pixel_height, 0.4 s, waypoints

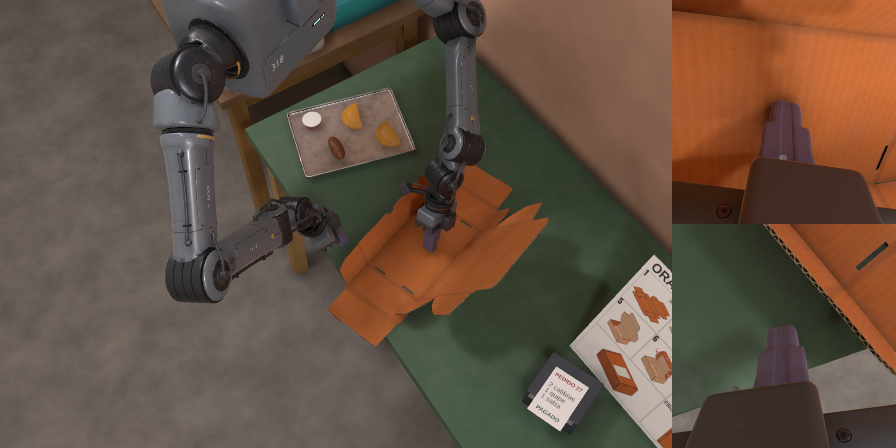R -91 1563 933, 44 88 18, 33 3 -94, 0. L 121 1602 933, -13 95 -30, -66 -31 -69, 0. Base. Camera 1618, -6 85 53, 100 7 0

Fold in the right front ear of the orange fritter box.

R327249048513522509502 L427244008500500500501 B500500500
